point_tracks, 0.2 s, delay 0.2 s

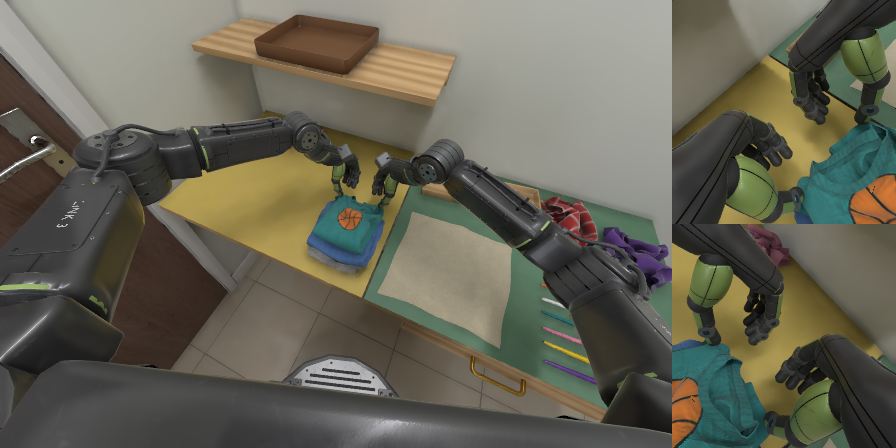R 116 -72 676, -25 64 73, -15 -77 63, 33, tips 15 23 124, 21 70 125, 4 71 126, -12 71 122, -27 73 109. L 28 -99 692, 9 72 69, -67 56 -49, 32, tips 15 -23 125, 21 -70 125, 4 -70 125, -12 -71 121, -28 -73 109. Base. Head 6 54. Camera 601, 0 -58 -81
0: (397.6, 159.0, 0.589)
1: (381.0, 203.2, 0.659)
2: (376.0, 189.3, 0.692)
3: (0.015, 0.023, 0.124)
4: (0.021, 0.070, 0.125)
5: (0.004, 0.071, 0.126)
6: (-0.012, 0.071, 0.122)
7: (-0.027, 0.073, 0.109)
10: (342.1, 146.2, 0.610)
11: (339.0, 191.6, 0.680)
12: (351.5, 182.3, 0.705)
13: (0.015, -0.023, 0.125)
14: (0.021, -0.070, 0.125)
15: (0.004, -0.070, 0.125)
16: (-0.012, -0.071, 0.121)
17: (-0.028, -0.073, 0.109)
base: (0.000, 0.000, 0.000)
head: (0.103, 0.948)

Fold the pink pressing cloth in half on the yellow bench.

0: (401.3, 153.9, 0.565)
1: (382.8, 198.8, 0.641)
2: (377.8, 184.1, 0.672)
5: (0.004, 0.071, 0.125)
6: (-0.012, 0.071, 0.121)
10: (339.4, 139.4, 0.589)
11: (338.3, 186.2, 0.663)
12: (351.0, 176.0, 0.687)
13: (0.015, -0.023, 0.124)
14: (0.021, -0.071, 0.125)
17: (-0.027, -0.073, 0.109)
head: (0.105, 0.948)
